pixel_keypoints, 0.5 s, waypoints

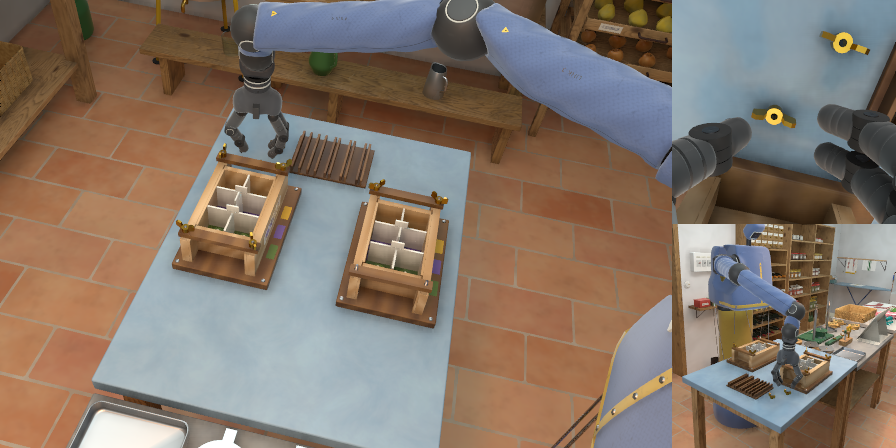R -190 -191 1561, -8 67 74, 100 5 7, 46, tips 0 -35 177, 15 33 178, -15 34 178. Base. Camera 1108, 9 -66 -75

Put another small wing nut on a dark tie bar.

R419323502405380502432382503t500500500i500500500m500500500 B500500500
